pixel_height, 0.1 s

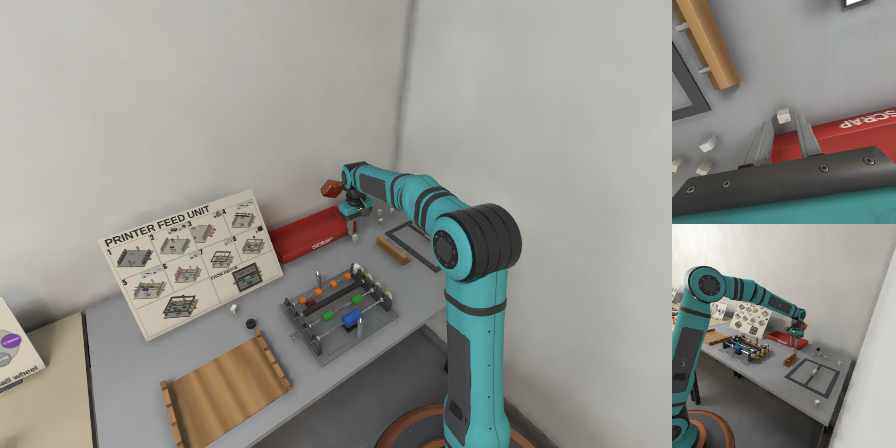R 61 743 928, 0 100 0, -84 0 -54, 31. Camera 793, -1 61 79, 100 1 0

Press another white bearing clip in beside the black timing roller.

R354229049500501500500
